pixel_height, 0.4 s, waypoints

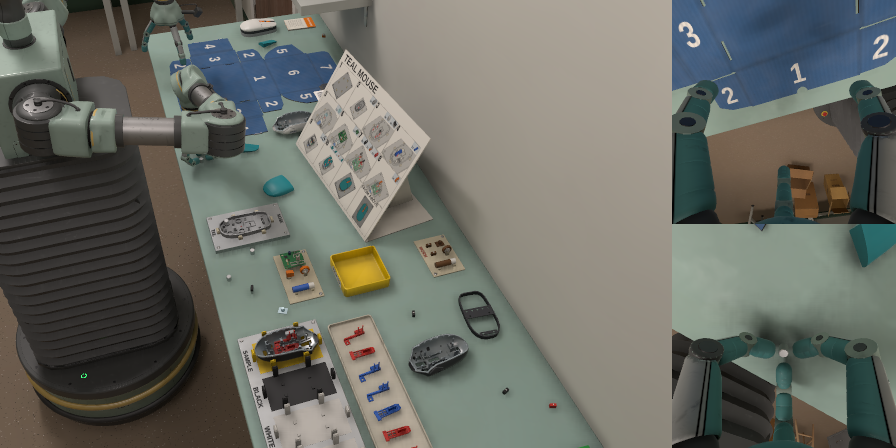R -347 1164 1437, 0 100 0, 48 0 -88, 22, tips 0 -19 132, 16 9 132, -16 10 133. L -471 1042 1807, 0 100 0, 51 0 -86, 142, tips 0 82 147, 71 -41 147, -71 -41 147. Base. Camera 1175, 1 70 72, 100 -1 0

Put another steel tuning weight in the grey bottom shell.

R201159009500500500495t500504500i497498500m504498500 L172047133
